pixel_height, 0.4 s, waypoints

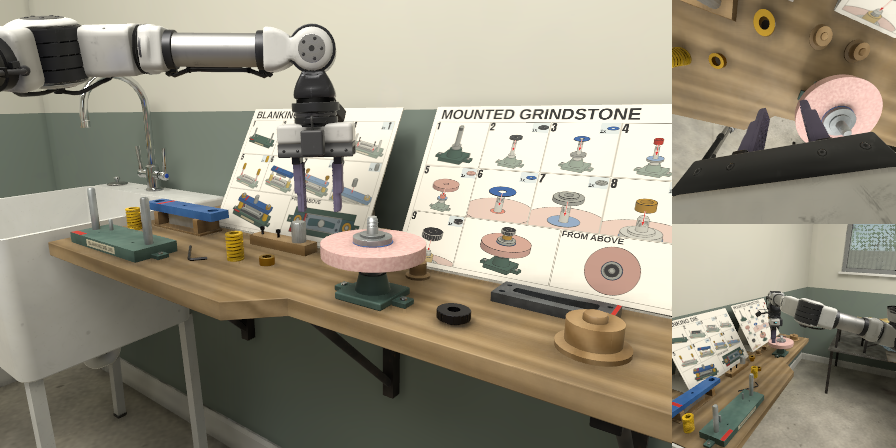R -28 150 758, 2 100 0, 99 -2 -14, 44. Base. Camera 277, 0 23 97, 100 2 0

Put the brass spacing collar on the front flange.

R265235052500500501500 B500500500
